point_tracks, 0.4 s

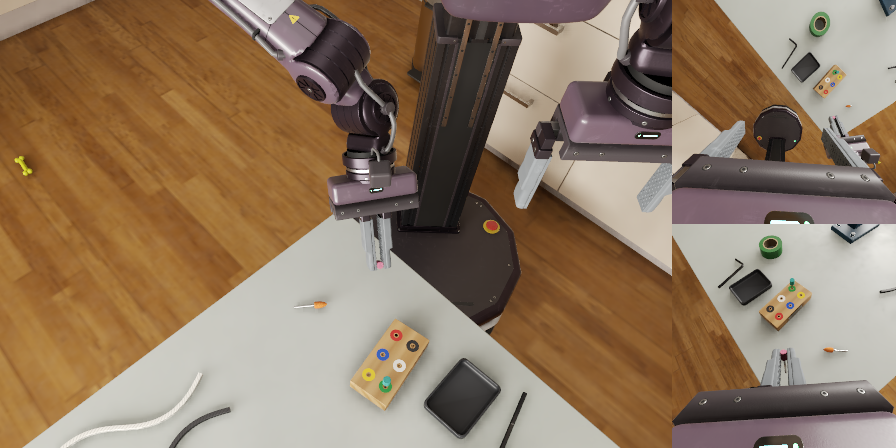R 58 48 747, 11 93 34, -98 16 -13, 9. L 241 -28 521, -1 57 82, -100 -3 1, 110. Camera 717, 1 -57 -82
0: (369.9, 174.1, 0.706)
1: (387.5, 256.5, 0.749)
2: (367.3, 260.0, 0.745)
10: (645.9, 99.7, 0.423)
11: (517.8, 192.0, 0.522)
12: (653.6, 196.3, 0.521)

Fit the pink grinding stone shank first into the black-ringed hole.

0: (382.3, 198.2, 0.717)
1: (404.6, 286.7, 0.716)
2: (389.7, 289.4, 0.713)
10: (645.7, 99.5, 0.423)
11: (517.6, 191.9, 0.522)
12: (653.3, 196.2, 0.521)
